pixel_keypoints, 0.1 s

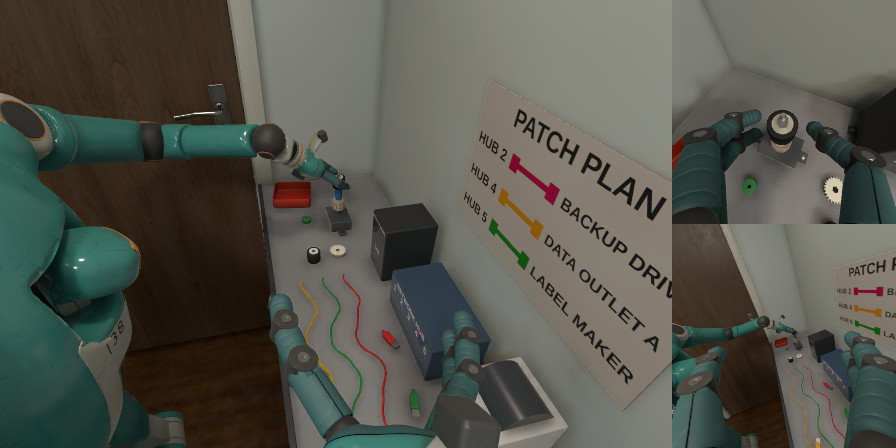R 30 80 295, -4 -56 83, 97 18 17, 126, tips 0 -75 146, 12 74 147, -12 74 147. L 4 -114 965, 62 26 74, 56 52 -65, 49, tips 0 34 145, 12 -33 147, -12 -33 146. Base. Camera 1411, 0 -79 -62

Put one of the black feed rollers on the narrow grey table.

R566889501 L469406501507441504494425498t500495500i500505500m500505500 B500500500
